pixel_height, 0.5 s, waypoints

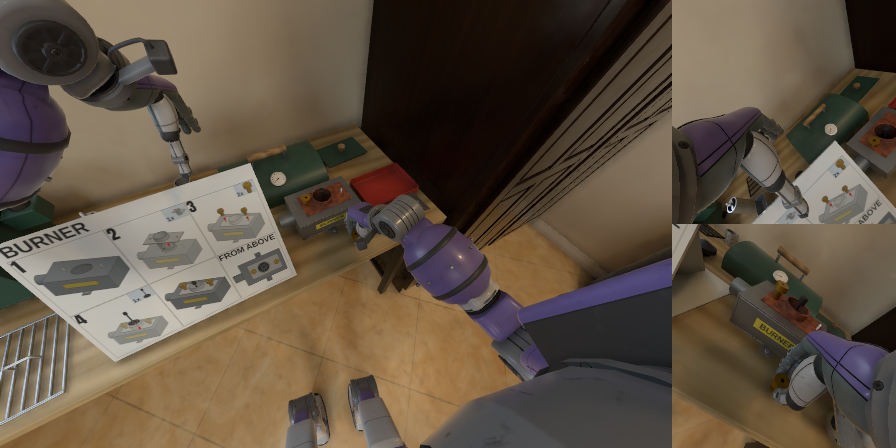R 58 550 339, 0 100 0, -47 0 88, 17, tips 15 31 124, 24 65 126, 6 62 125, -10 43 56. L -248 247 325, 0 100 0, 25 0 -97, 96, tips 15 12 123, 21 -106 124, 4 -106 125, -13 -107 122. Base. Head -14 56. Camera 580, 0 83 56, 100 0 0

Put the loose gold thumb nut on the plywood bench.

R356233032500501500506t500496500i501504500m500504500r500500500 L188145333 B500500500
